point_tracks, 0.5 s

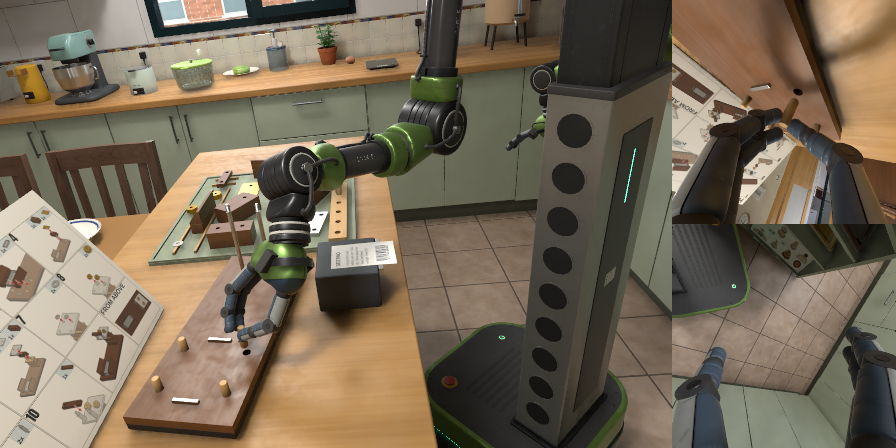R 553 -179 1323, -14 66 74, -58 -66 48, 126, tips 0 -75 146, 12 74 147, -12 74 147. L -141 152 693, -54 82 18, 67 55 -49, 4, tips 0 12 145, 12 -10 146, -12 -7 146. Base. Camera 1386, -11 -87 -47
0: (552.0, 124.6, 1.234)
1: (552.1, 175.2, 1.288)
2: (511.7, 144.1, 1.357)
3: (0.000, -0.075, 0.146)
4: (0.012, 0.074, 0.147)
5: (-0.012, 0.074, 0.147)
10: (281.8, 260.3, 0.671)
11: (244.1, 331.2, 0.687)
12: (234.9, 320.6, 0.699)
13: (0.000, 0.012, 0.145)
14: (0.012, -0.010, 0.146)
15: (-0.012, -0.007, 0.146)
base: (0.000, 0.000, 0.000)

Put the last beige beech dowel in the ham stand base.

0: (552.0, 124.6, 1.233)
1: (552.1, 175.2, 1.288)
2: (511.7, 144.1, 1.357)
10: (281.5, 273.2, 0.675)
11: (246.2, 341.6, 0.699)
12: (238.3, 332.6, 0.708)
13: (0.000, 0.009, 0.144)
14: (0.012, -0.004, 0.144)
